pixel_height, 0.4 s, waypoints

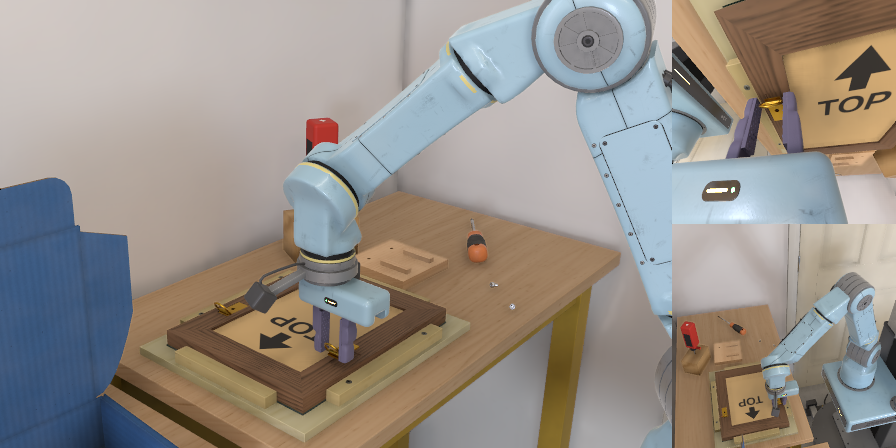R -3 496 879, -1 100 0, -77 -1 64, 26. Camera 543, 1 37 93, 100 -2 0

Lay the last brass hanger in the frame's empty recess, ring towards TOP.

R326344042500500500495
